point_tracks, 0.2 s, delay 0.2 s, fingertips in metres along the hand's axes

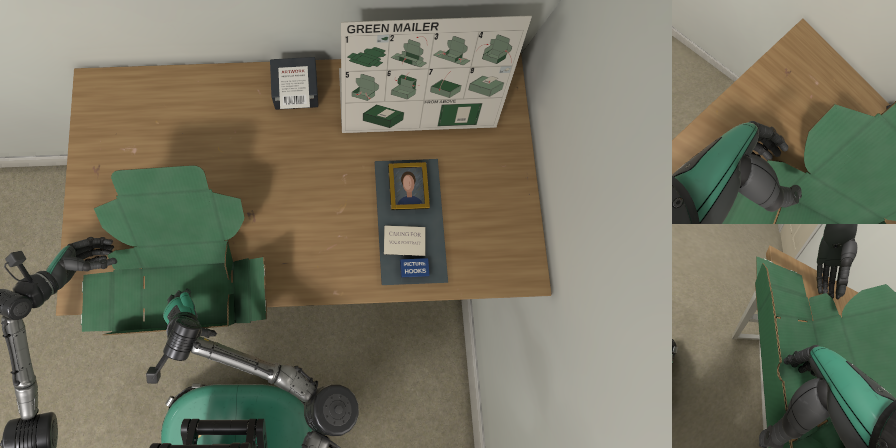R -343 233 1071, 25 26 93, -78 -52 35, 96, tips 15 -10 123, 21 104 125, 4 109 125, -13 105 122, -28 102 103. L -551 69 1059, 86 -13 50, 48 56 -68, 52, tips 15 -13 125, 21 -80 125, 4 -80 125, -13 -81 122, -28 -83 109. Base. Camera 1928, 0 -18 -98
0: (165.2, 315.3, 0.959)
1: (211.2, 332.5, 1.051)
2: (179.5, 304.4, 1.091)
3 thumb: (0.015, -0.010, 0.123)
4 index: (0.021, 0.104, 0.125)
5 middle: (0.004, 0.109, 0.125)
6 ring: (-0.013, 0.105, 0.122)
7 little: (-0.028, 0.102, 0.103)
10: (49.0, 260.1, 1.000)
11: (109.5, 260.8, 1.035)
12: (105.9, 242.8, 1.084)
13 thumb: (0.015, -0.013, 0.125)
14 index: (0.021, -0.080, 0.125)
15 middle: (0.004, -0.080, 0.125)
16 ring: (-0.013, -0.081, 0.122)
17 little: (-0.028, -0.083, 0.109)
base: (0.000, 0.000, 0.000)

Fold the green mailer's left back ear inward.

0: (167.2, 313.0, 0.976)
1: (213.4, 332.3, 1.061)
2: (183.4, 305.0, 1.108)
3 thumb: (0.015, -0.010, 0.124)
5 middle: (0.003, 0.116, 0.125)
7 little: (-0.028, 0.103, 0.102)
10: (51.6, 272.3, 0.995)
11: (109.9, 276.0, 1.012)
12: (110.6, 254.8, 1.063)
13 thumb: (0.015, -0.014, 0.125)
14 index: (0.021, -0.081, 0.125)
17 little: (-0.027, -0.084, 0.109)
